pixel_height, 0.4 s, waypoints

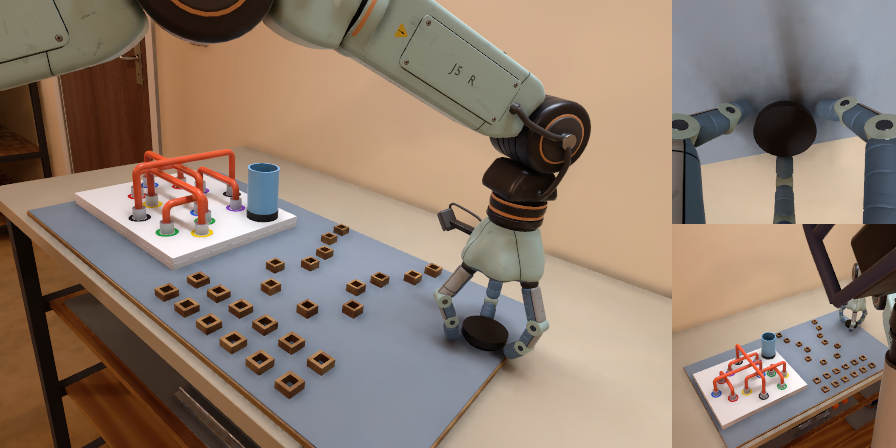R 219 336 474, 1 100 0, 99 -1 11, 64, tips 0 -40 147, 35 20 146, -34 20 146. Base. Camera 362, 4 40 91, 100 -9 0

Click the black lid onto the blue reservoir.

R483328026500500500486t500507500i495497500m502497500 B500500500
